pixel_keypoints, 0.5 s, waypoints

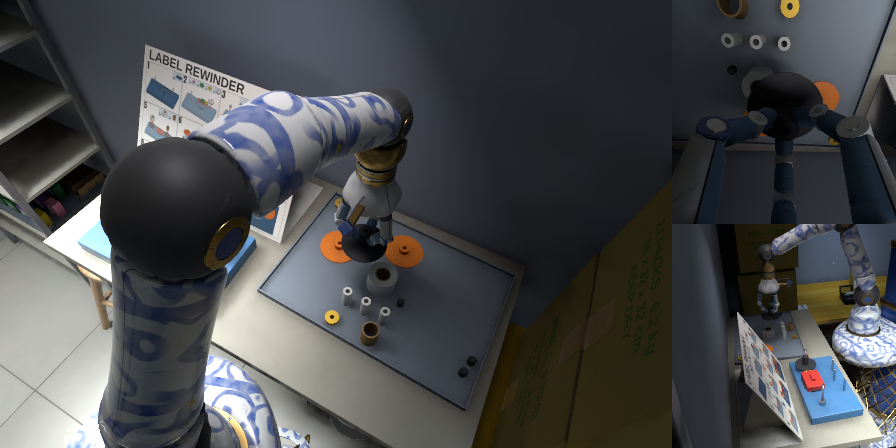R 54 15 734, -3 60 80, -54 -68 50, 16, tips 0 -16 146, 15 9 146, -13 8 146. Camera 756, 4 -61 -79

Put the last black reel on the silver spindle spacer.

R418391536428470537423458526t500520489i475486483m525486483
